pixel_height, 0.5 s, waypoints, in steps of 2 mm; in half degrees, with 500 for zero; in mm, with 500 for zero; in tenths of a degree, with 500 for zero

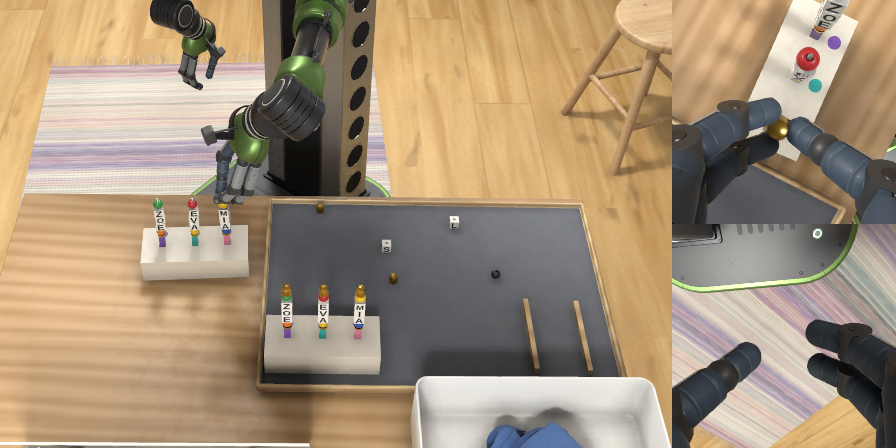R -288 1461 1844, -1 100 0, -62 0 -78, 27, tips 0 -23 145, 12 22 147, -12 22 147. L -157 1117 1116, -39 91 -17, -39 0 92, 3, tips 0 10 145, 12 -10 146, -12 -10 145. Base. Camera 2102, 2 73 68, 100 -2 0

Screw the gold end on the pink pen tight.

R201077320500500500499t500500500i500500500m500500500 L223191492500500500513t500507500i500493500m500493500 B500500500
